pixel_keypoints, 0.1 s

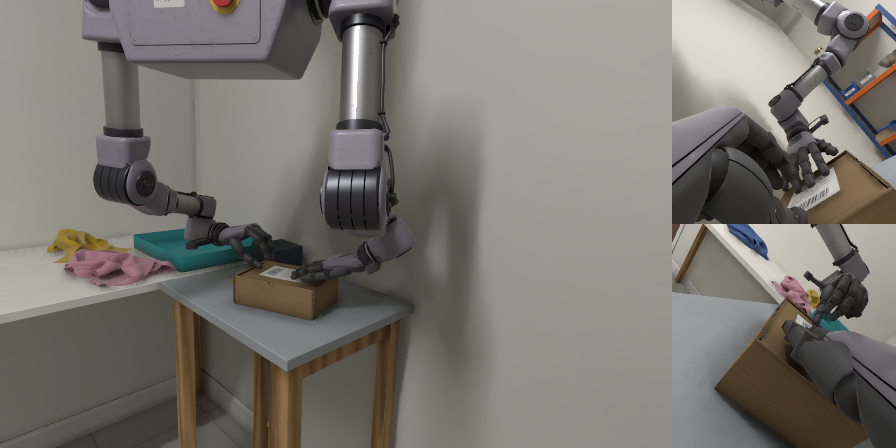R -17 178 964, -25 91 32, -88 -35 32, 29, tips 55 104 74, 30 142 98, 5 153 102, -20 143 99, -44 122 86. L -187 88 1032, 67 72 -17, -63 68 39, 25, tips 15 -24 125, 22 -65 125, 5 -65 125, -11 -40 66, -27 -38 59. Base. Camera 391, 4 -98 -19

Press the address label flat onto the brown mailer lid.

R504546500500618500487609496t500500500i500498503m500487512r500498502l500500500 L394503504418563506429543503t499505501i500500499m500500500r500500500l500500499 B500500500
